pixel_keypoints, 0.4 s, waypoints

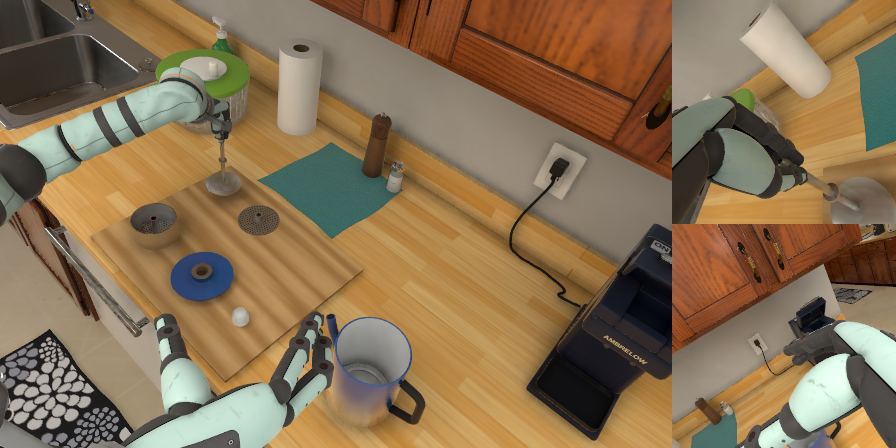R -64 71 331, -10 -46 88, 99 5 14, 81, tips 13 -10 103, 18 89 104, 3 90 105. L -240 -186 1032, -4 60 80, -22 77 -60, 1, tips 13 -32 105, 18 -45 106, 3 -46 106. Base. Camera 813, 11 -70 -71

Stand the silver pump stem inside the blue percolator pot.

R390886498330653498480658499 L406310369412392382416384379t501494498i500504499m500503499 B500500500
